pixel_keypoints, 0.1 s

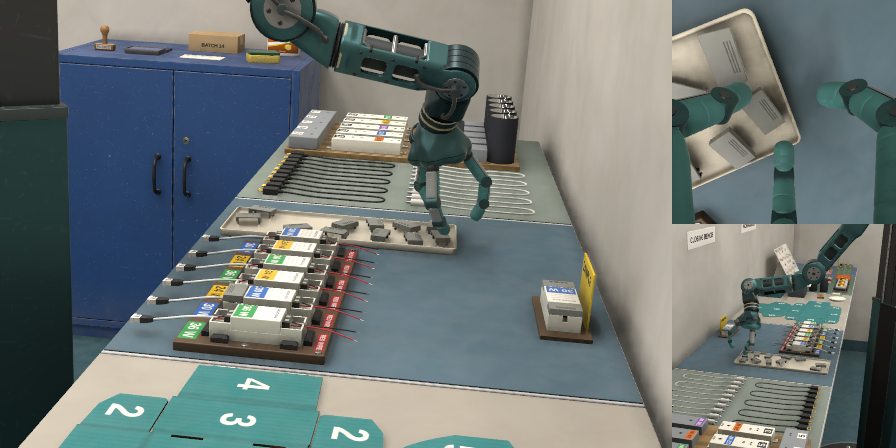R 182 -12 1535, 21 93 30, 56 14 -82, 57, tips 0 -36 152, 32 19 152, -32 19 152. Base. Camera 462, 5 -96 -28

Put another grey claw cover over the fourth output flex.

R599383499597487498627496500t500501500i500499500m500500500 B500500500
